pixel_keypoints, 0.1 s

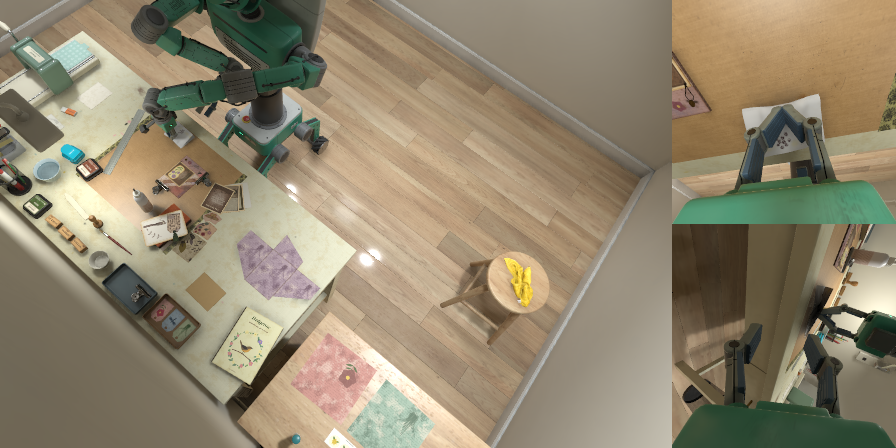R -550 -463 1802, -60 78 16, -24 2 -97, 54. L -654 -351 1733, -8 36 93, -77 -62 18, 0. Base. Camera 2294, 9 -38 -92

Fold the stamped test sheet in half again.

R383296500 L330343507335366507340373506 B500500500
